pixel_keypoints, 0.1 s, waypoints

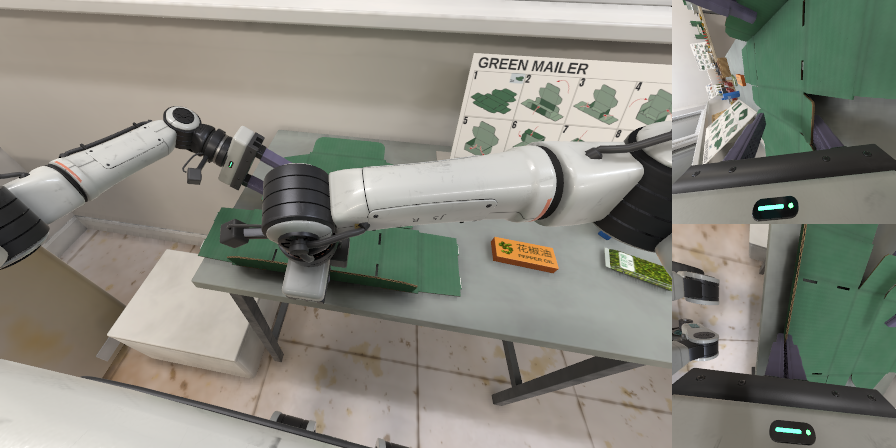R -23 87 479, 4 40 92, 15 -91 39, 3. L -77 -70 602, 84 44 32, -53 49 70, 70. Base. Head 12 50. Camera 464, 0 -64 -77

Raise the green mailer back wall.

R479541499486580501487565497 L414410500457466496474435504 B500500500 E501499
